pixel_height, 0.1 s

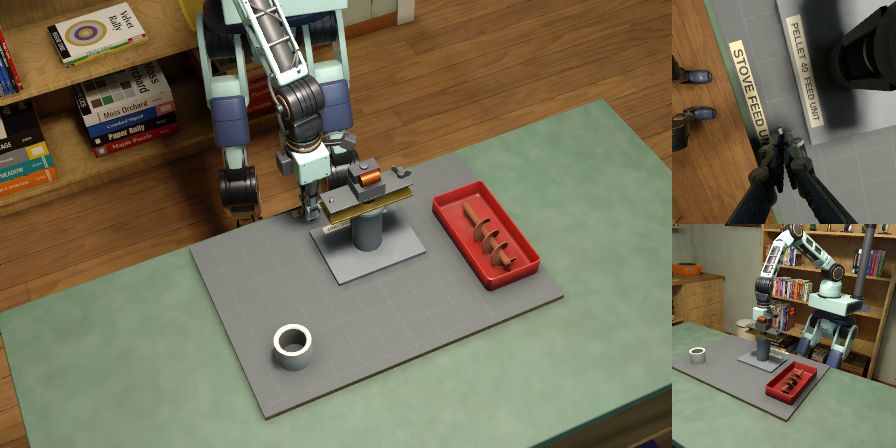R -92 1345 1168, 1 100 0, 41 -1 -91, 3. Base. Camera 1388, -2 77 64, 100 3 0

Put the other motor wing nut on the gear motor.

R309205051500500500497 B500500500
